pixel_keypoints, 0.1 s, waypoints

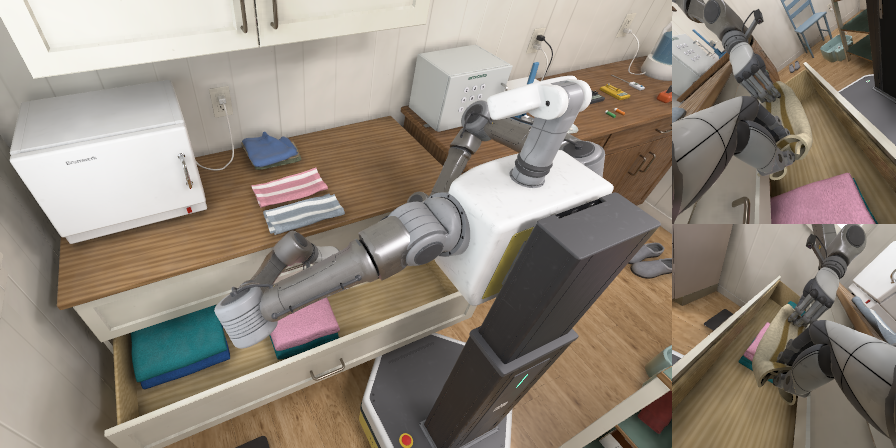R 154 119 1348, -11 72 68, -93 17 -33, 6, tips 17 40 134, 26 62 136, 7 62 137, -11 55 131. L -10 171 1291, 6 67 74, -87 40 -30, 7, tips 17 -39 134, 25 -61 136, 7 -63 135, -11 -55 131. Base. Camera 1375, 3 -71 -71

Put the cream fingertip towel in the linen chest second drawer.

R553529530548562528545565530t502516495i498489496m499492497r500499500 L498556531497591530501588528t501486495i498510496m500505498r499501499 B500500500
